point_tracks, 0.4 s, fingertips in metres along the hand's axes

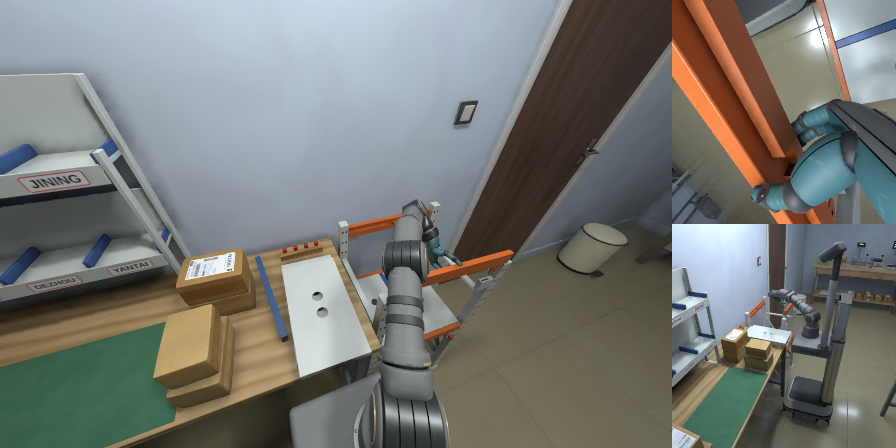R 366 139 688, 63 50 -59, -2 77 63, 42, tips 12 13 104, 18 67 106, 4 68 106. Base. Camera 711, 0 -78 -63
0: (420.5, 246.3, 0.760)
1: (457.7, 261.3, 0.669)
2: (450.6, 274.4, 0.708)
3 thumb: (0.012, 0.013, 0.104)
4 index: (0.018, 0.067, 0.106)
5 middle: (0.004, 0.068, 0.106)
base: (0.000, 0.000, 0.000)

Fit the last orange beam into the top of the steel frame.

0: (418.4, 251.2, 0.772)
1: (454.0, 268.2, 0.687)
2: (448.9, 277.6, 0.717)
3 thumb: (0.014, 0.038, 0.098)
4 index: (0.017, 0.048, 0.102)
5 middle: (0.003, 0.056, 0.103)
